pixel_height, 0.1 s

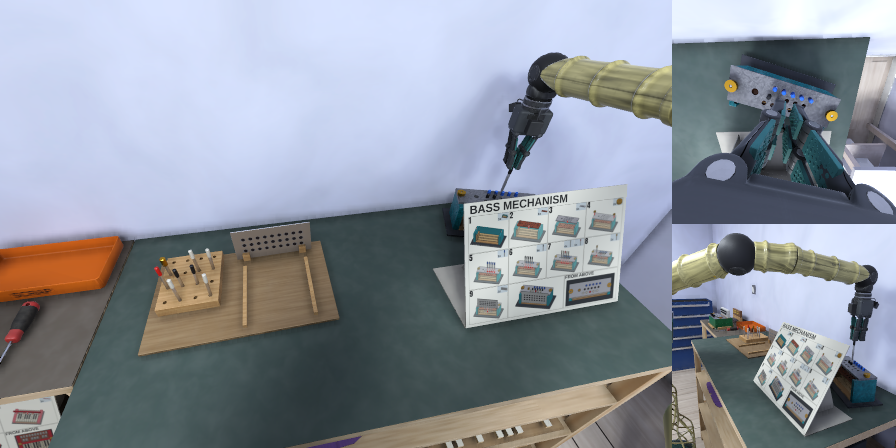R 502 457 806, -2 100 -2, 99 2 -14, 9. Base. Head -5 41. Camera 693, 0 65 76, 100 0 0

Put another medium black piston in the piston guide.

R514159236500500499499 B500500500
